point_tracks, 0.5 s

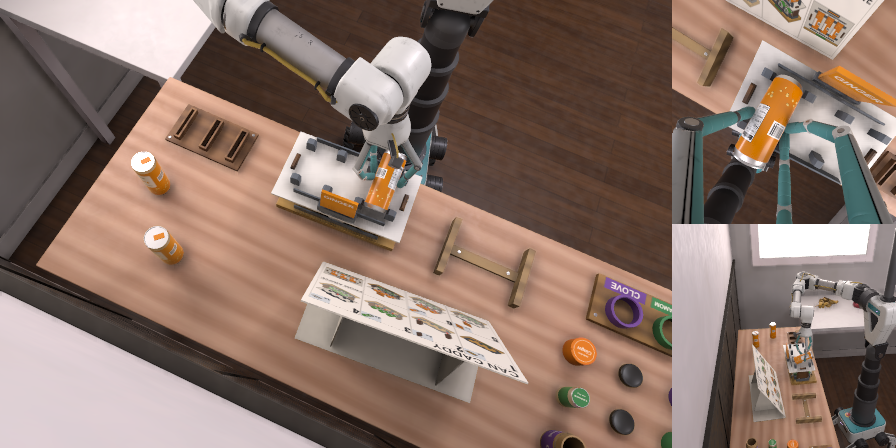R 81 -102 931, -4 42 91, -93 -36 13, 32, tips 0 -53 200, 5 4 196, -6 4 197. Base. Camera 991, 7 -34 -94
0: (382.1, 139.0, 0.822)
1: (386.2, 177.7, 0.927)
2: (362.7, 169.1, 0.934)
3: (0.000, -0.053, 0.200)
4: (0.005, 0.004, 0.196)
5: (-0.006, 0.004, 0.197)
base: (0.000, 0.000, 0.000)

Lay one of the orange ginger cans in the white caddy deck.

0: (375.9, 154.2, 0.824)
1: (379.3, 185.6, 0.934)
2: (362.4, 179.7, 0.939)
3: (0.000, -0.043, 0.200)
4: (0.003, -0.001, 0.194)
5: (-0.003, -0.002, 0.195)
